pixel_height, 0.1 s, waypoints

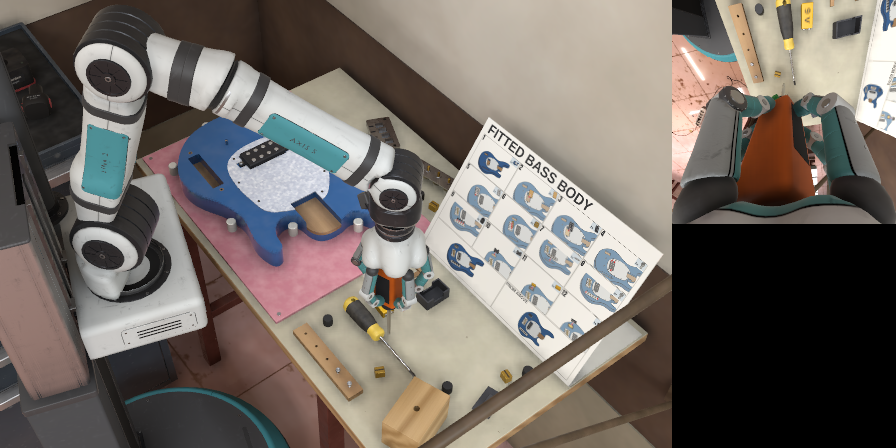R 68 1117 868, 0 100 1, 87 0 -49, 36, tips 0 -30 145, 25 -5 144, 7 22 143, -16 20 145, -26 -9 146. Base. Camera 1354, -1 74 67, 100 2 0

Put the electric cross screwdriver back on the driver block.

R418335237499500500485t500532481i462509471m484467472r524467469l541513468 B499500500
